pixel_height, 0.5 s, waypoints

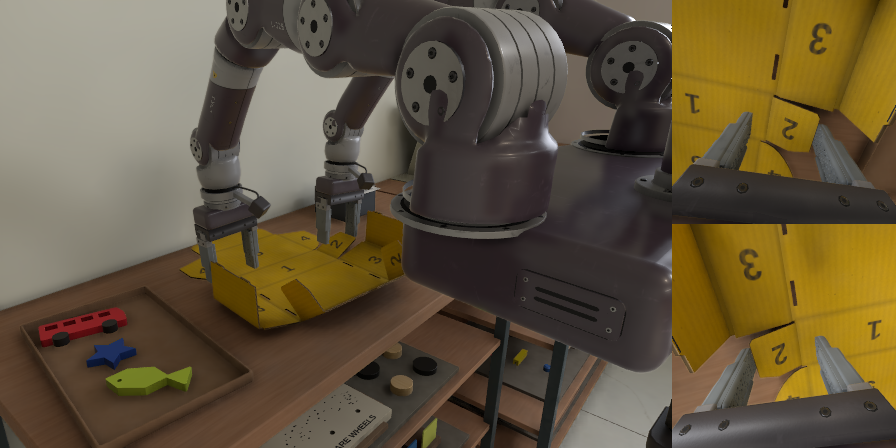R 4 382 994, -5 100 -4, -73 -6 -68, 70. L -184 382 823, 5 100 4, -73 6 -68, 72. Base. Camera 428, 0 34 94, 100 0 0

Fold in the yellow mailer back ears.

R323222080490499511466 L249244079510500489465 B500500500
